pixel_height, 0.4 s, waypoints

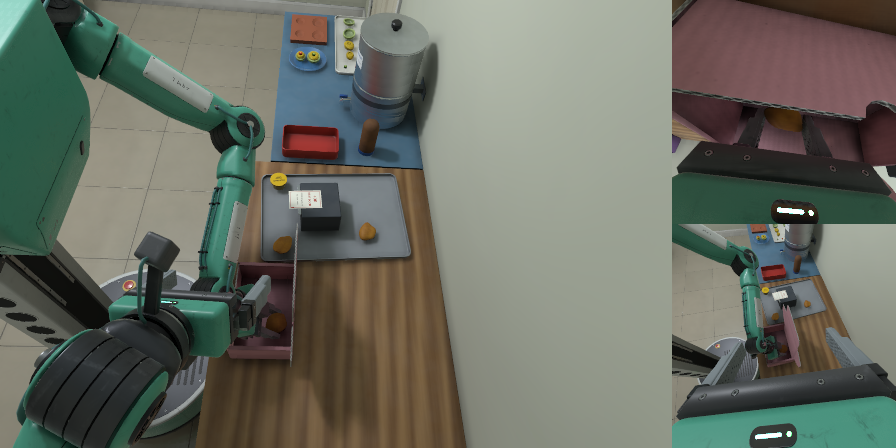R -102 484 217, 20 66 73, 98 -18 -11, 110. L -56 1004 352, 59 81 2, -1 -1 100, 48. Base. Camera 1043, 8 84 54, 100 -9 0

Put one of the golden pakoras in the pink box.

R214283560 L276325020500500500497 B500500500
